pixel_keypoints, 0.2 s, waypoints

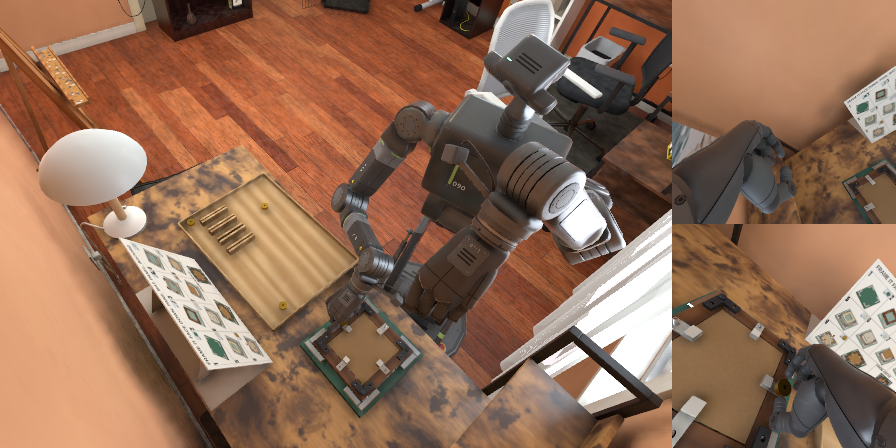R 18 278 1151, -8 59 81, -74 50 -44, 17, tips 17 24 107, 17 69 108, 7 43 68, -9 40 60, -22 40 54. L 131 107 586, -8 59 81, 75 -50 44, 6, tips 17 -32 106, 18 -62 108, 6 -43 74, -10 -41 66, -22 -39 59. Base. Camera 1145, 8 -59 -81

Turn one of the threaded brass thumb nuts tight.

R510618500507639500504652500t500500500i500500500m500500505r500501504l501499504 L614543501594602499584615502t500500501i500500500m500500500r500500500l500500500 B500500500
